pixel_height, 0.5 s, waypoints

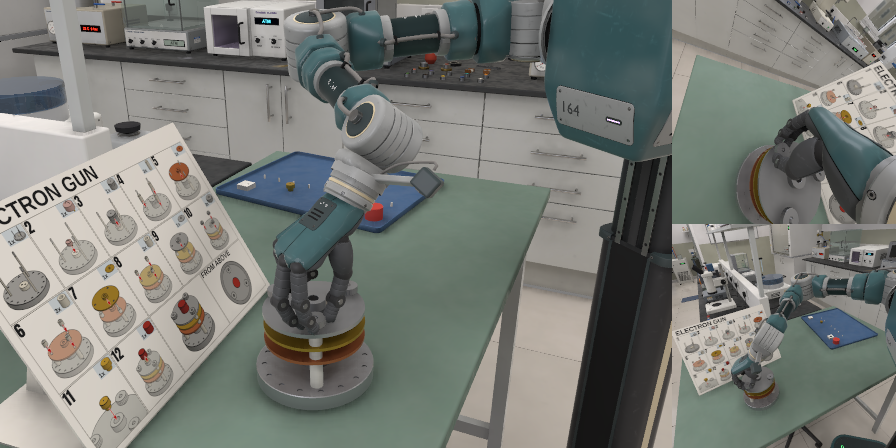R -25 401 633, 1 100 -2, -83 0 -56, 14, tips 16 33 124, 24 60 126, 6 64 126, -10 42 56, -22 41 51. Base. Camera 523, 0 41 91, 100 1 0

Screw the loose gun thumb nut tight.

R317314121503618498486t500511496i498490497m499486495r499502499l500500500 B500500500
